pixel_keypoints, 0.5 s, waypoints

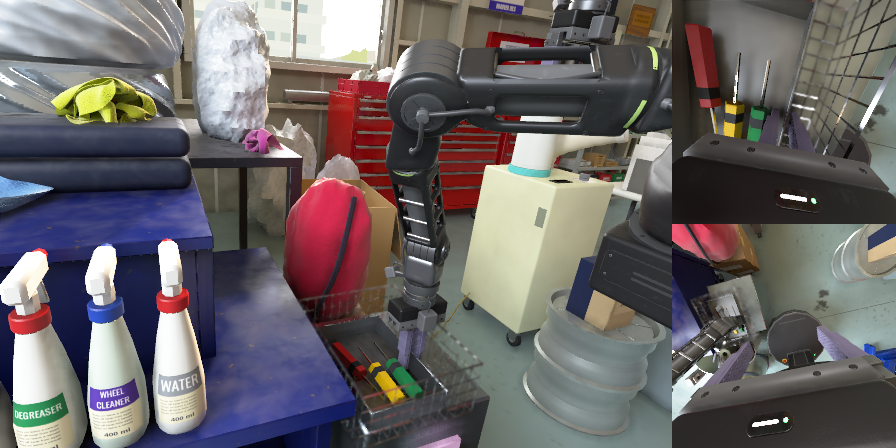R 435 -238 764, -7 94 34, 92 -7 38, 110. L 153 285 847, -7 94 34, 91 -8 40, 18. Camera 1120, 7 -94 -34

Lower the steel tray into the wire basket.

R746208499702309499751314499 L584587474589660484561669467
